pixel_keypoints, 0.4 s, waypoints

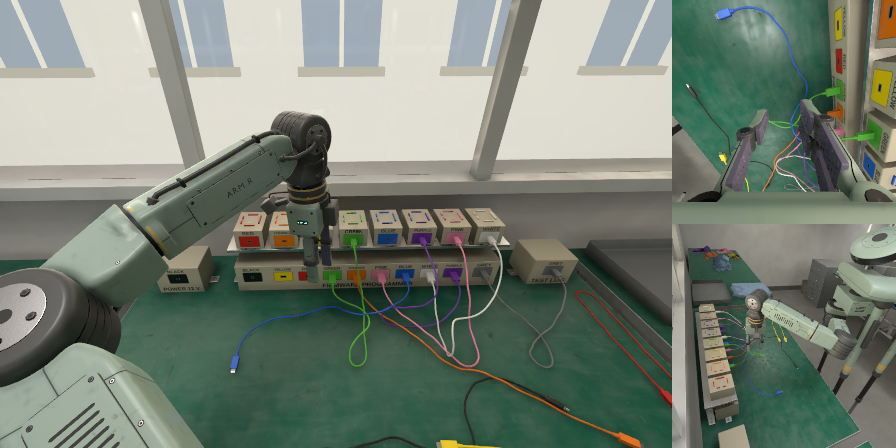R -37 78 593, 6 85 53, 21 -53 82, 40. Base. Camera 568, 0 -84 -54

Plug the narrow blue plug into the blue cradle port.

R442506498437599504463577479
